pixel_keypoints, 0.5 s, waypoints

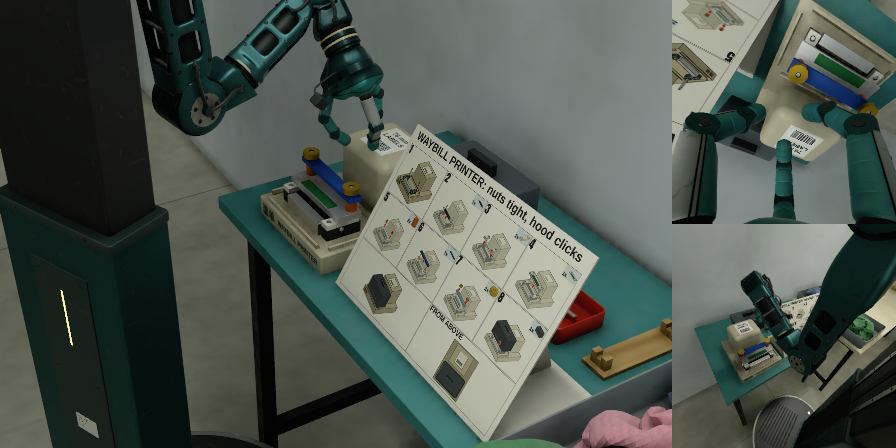R 45 -148 1616, 19 77 61, -45 -48 75, 44, tips 0 -30 152, 26 15 153, -26 15 153. Base. Camera 994, 0 -83 -55

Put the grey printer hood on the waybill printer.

R592229524603339521574319517t500500500i500500500m500500500
